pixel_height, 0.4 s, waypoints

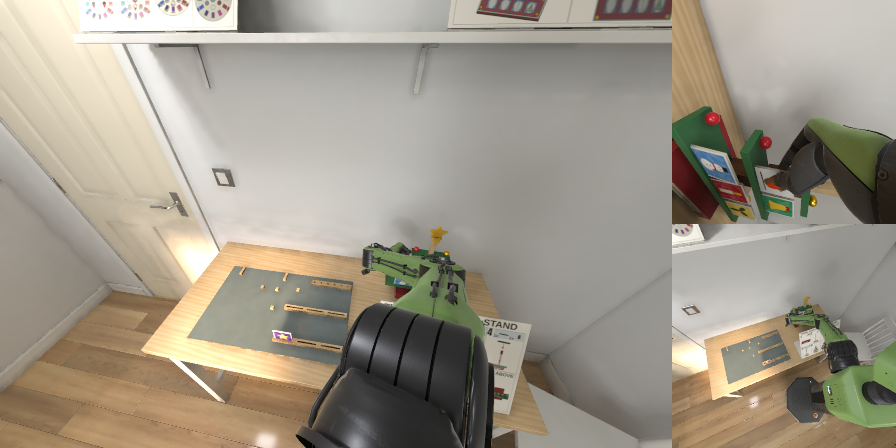R 293 681 600, 81 57 -12, 20 -7 98, 0, tips 15 39 124, 16 55 125, 7 45 63, -10 43 56. Base. Head -60 39. Camera 881, 0 63 78, 100 0 0

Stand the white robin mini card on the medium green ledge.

R408262200500500500506t500493500i499507500m500497504r500499505 E500500
